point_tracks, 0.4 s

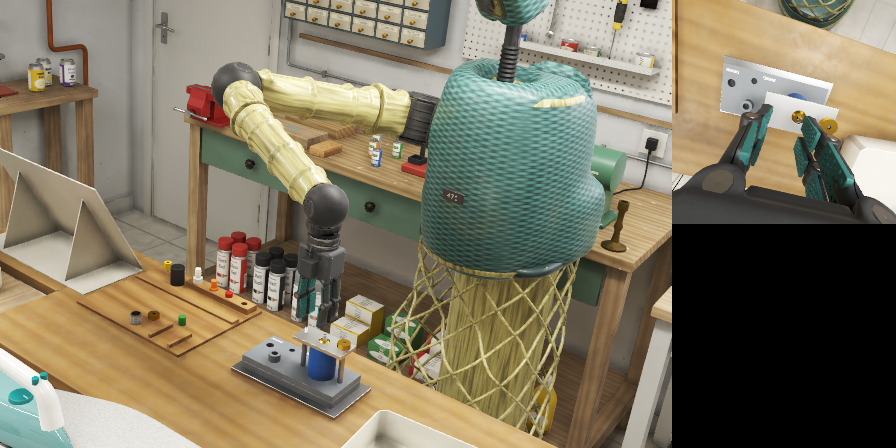R -40 177 1763, -10 92 39, 79 31 -53, 40. Camera 1042, 9 -91 -39
0: (320.4, 256.7, 1.717)
1: (303.7, 304.8, 1.779)
2: (326.8, 315.5, 1.747)

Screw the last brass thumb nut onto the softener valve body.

0: (296.5, 248.9, 1.740)
1: (278.7, 298.3, 1.795)
2: (306.0, 305.0, 1.780)
